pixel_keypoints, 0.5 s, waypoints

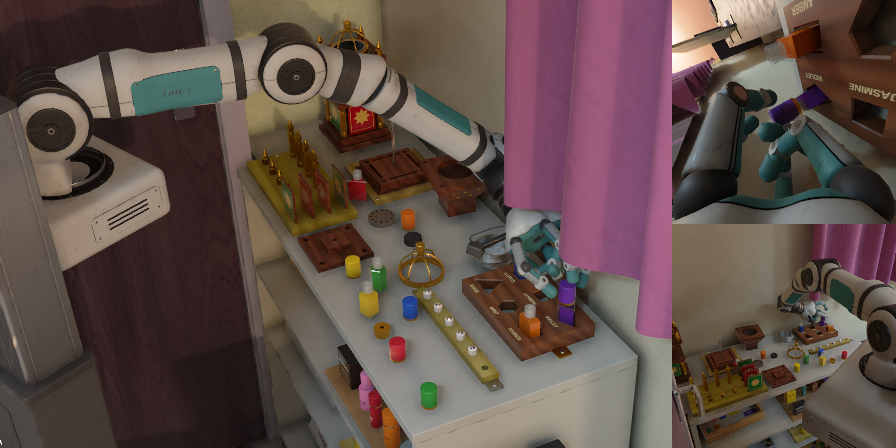R 355 98 1666, 36 82 -44, 85 -9 52, 31, tips 0 -26 147, -21 7 87, -10 -14 112, -16 22 146, -39 -13 146. Base. Camera 1115, -8 -83 -55

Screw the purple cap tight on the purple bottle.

R664521482717602491729585503t500500500i501499506m498497493r500500500l500500500
